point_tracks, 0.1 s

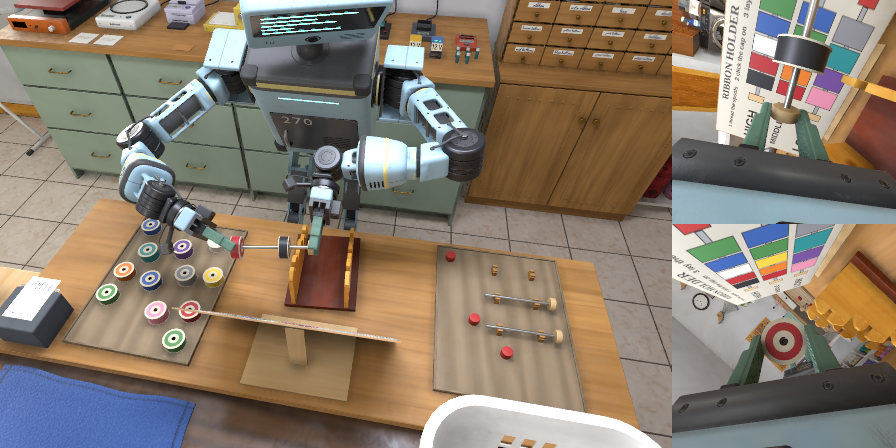R -231 51 981, 86 51 -8, 1 15 99, 49. L -49 51 980, -16 93 -33, -1 33 94, 30. Base. Camera 955, 0 -68 -73
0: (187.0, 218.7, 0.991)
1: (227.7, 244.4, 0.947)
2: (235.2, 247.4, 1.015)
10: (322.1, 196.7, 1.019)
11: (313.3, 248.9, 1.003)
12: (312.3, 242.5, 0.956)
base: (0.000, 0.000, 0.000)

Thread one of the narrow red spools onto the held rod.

0: (187.0, 218.7, 0.991)
1: (228.3, 244.6, 0.952)
2: (234.7, 247.2, 1.010)
10: (311.4, 196.7, 1.019)
11: (301.9, 247.1, 0.989)
12: (301.3, 244.5, 0.970)
